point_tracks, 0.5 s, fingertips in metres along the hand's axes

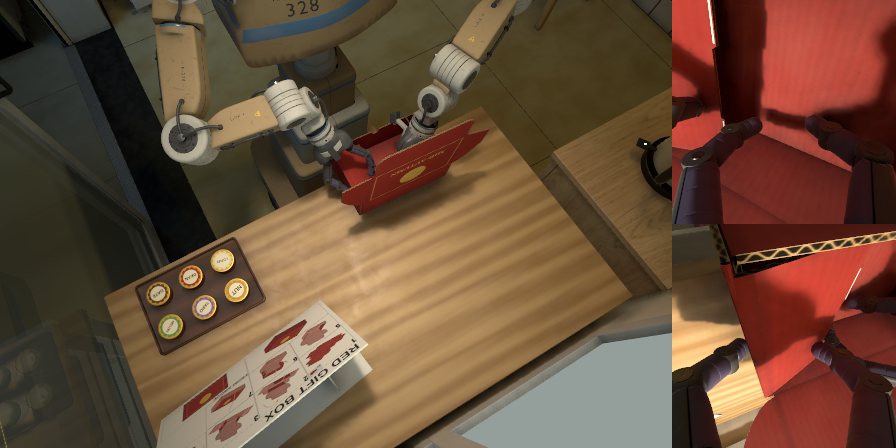R 53 -109 1051, 54 56 63, 82 -53 -23, 57, tips 0 -40 146, 0 33 146. L 148 -122 1086, -28 60 75, 73 -38 57, 39, tips 0 28 146, 0 -28 146. Base. Camera 1808, -1 -35 -94
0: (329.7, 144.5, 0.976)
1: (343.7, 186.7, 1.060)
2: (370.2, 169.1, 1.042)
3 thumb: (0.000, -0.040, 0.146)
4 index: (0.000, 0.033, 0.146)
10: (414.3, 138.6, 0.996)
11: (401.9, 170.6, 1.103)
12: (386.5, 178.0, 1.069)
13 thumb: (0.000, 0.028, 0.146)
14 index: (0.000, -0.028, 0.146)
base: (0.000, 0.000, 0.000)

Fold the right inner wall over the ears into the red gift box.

0: (339.2, 143.6, 0.989)
1: (346.1, 187.2, 1.069)
2: (366.7, 176.2, 1.068)
3 thumb: (0.000, -0.033, 0.145)
4 index: (0.000, 0.021, 0.145)
10: (414.3, 139.6, 1.002)
11: (403.0, 171.0, 1.111)
12: (385.3, 179.4, 1.072)
13 thumb: (0.000, 0.037, 0.148)
